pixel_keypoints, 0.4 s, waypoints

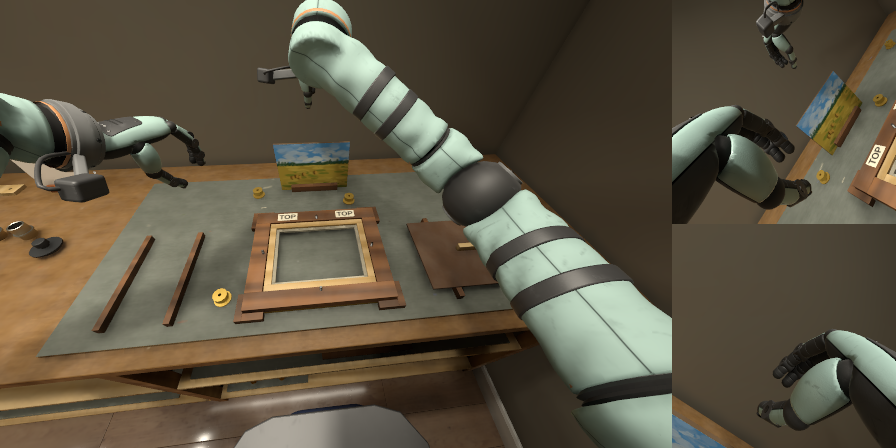R -59 -274 479, -15 26 95, -1 -97 26, 27, tips 13 20 105, 18 59 105, 4 59 105. L -227 -83 345, 9 39 92, -32 88 -34, 30, tips 12 -18 104, 18 -61 106, 3 -61 105. Base. Camera 463, 2 -66 -75

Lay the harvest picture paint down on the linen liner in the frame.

R483299762484379682483359699t500500500m500500500 L273313496343440495362397500t500500500i500499500m500499500 B500500500
